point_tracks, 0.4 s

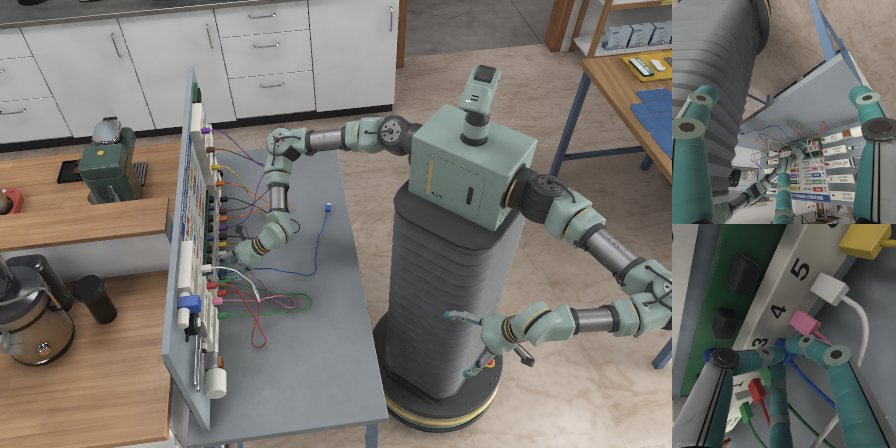R -353 150 1762, -76 52 40, 64 46 62, 10, tips 0 -8 140, 15 1 146, -16 1 146. L 331 282 1352, -38 32 87, -21 88 -42, 142, tips 0 82 147, 71 -41 147, -71 -41 147. Base. Camera 1491, -4 -67 -74
0: (250.2, 251.6, 1.714)
1: (220.2, 268.4, 1.753)
2: (227.4, 272.2, 1.771)
3: (0.000, -0.008, 0.140)
4: (0.015, 0.001, 0.146)
5: (-0.016, 0.001, 0.146)
10: (502.2, 331.4, 1.248)
11: (467.0, 372.1, 1.318)
12: (474.3, 307.5, 1.386)
13: (0.000, 0.082, 0.147)
14: (0.071, -0.041, 0.147)
15: (-0.071, -0.041, 0.147)
base: (0.000, 0.000, 0.000)

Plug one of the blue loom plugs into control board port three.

0: (253.7, 250.0, 1.708)
1: (222.5, 266.2, 1.745)
2: (232.4, 271.2, 1.771)
4: (0.019, 0.013, 0.144)
5: (-0.019, 0.015, 0.144)
10: (501.8, 331.3, 1.248)
11: (466.7, 372.0, 1.318)
12: (474.0, 307.4, 1.386)
